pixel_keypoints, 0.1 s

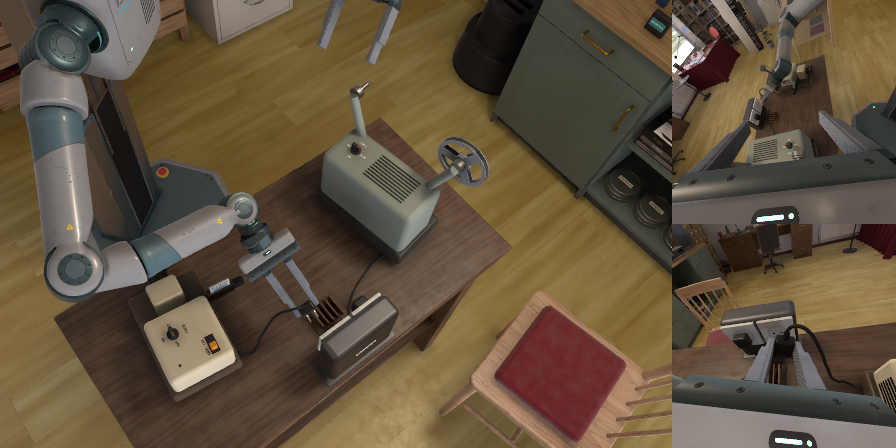R -69 179 1344, 53 81 25, -83 56 -5, 35. L 24 -378 1315, -37 92 15, -75 -39 54, 128. Camera 1429, 7 -48 -87

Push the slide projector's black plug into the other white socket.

R445558536482613528467632521 L531159500485227500536251500
